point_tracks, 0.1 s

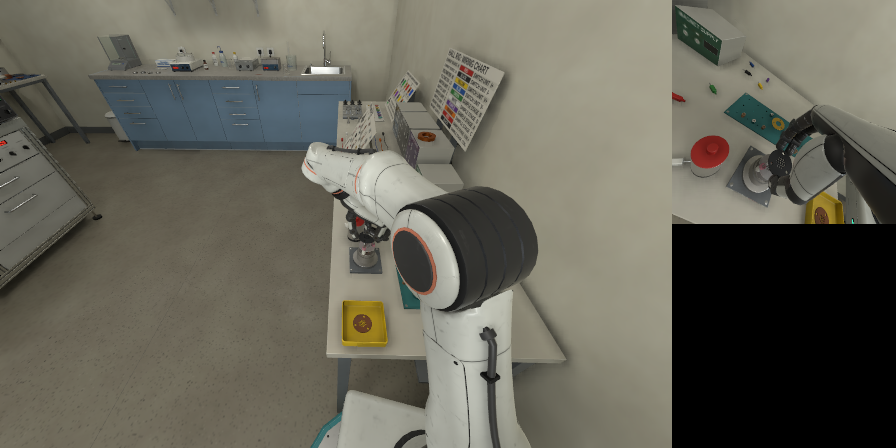R 100 33 771, -1 73 68, 100 4 -3, 48, tips 20 31 177, 34 99 178, 9 100 178, -14 59 84, -31 58 76. Camera 682, 0 -73 -68
0: (370.8, 203.8, 0.689)
1: (356.0, 233.1, 0.772)
2: (377.4, 233.9, 0.771)
3: (0.020, 0.031, 0.177)
4: (0.034, 0.099, 0.178)
5: (0.009, 0.100, 0.178)
6: (-0.014, 0.059, 0.084)
7: (-0.031, 0.058, 0.076)

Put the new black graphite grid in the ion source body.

0: (371.6, 203.9, 0.692)
1: (359.0, 233.2, 0.775)
2: (375.9, 233.8, 0.773)
3: (0.020, 0.036, 0.176)
4: (0.033, 0.096, 0.177)
5: (0.009, 0.098, 0.178)
6: (-0.015, 0.060, 0.084)
7: (-0.030, 0.058, 0.076)
